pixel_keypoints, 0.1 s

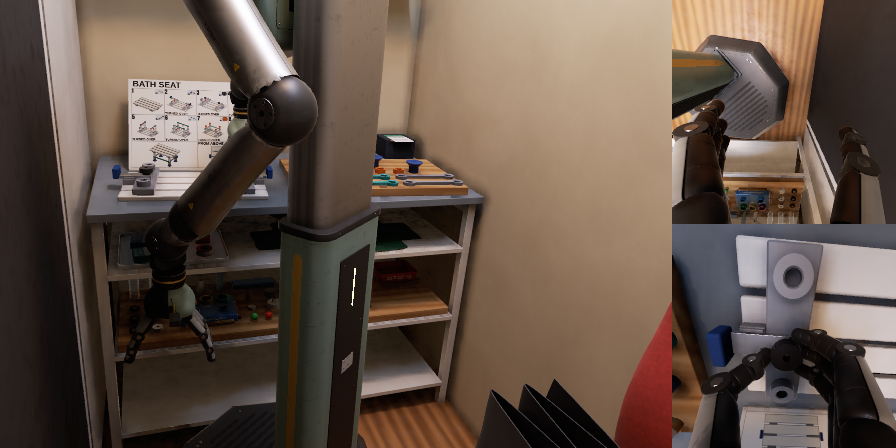R -271 -168 1634, -6 93 35, -93 8 -36, 29, tips 0 -22 144, 23 17 145, 0 25 146, -23 17 145. L -319 247 1077, -7 94 33, -95 3 -30, 126, tips 0 76 145, 23 -74 147, 0 -74 147, -23 -74 147. Base. Camera 1301, 6 -93 -35

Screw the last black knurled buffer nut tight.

R408355500414416494402414507t500507498i500500500m500486497r500500500 L334606500 B500500500
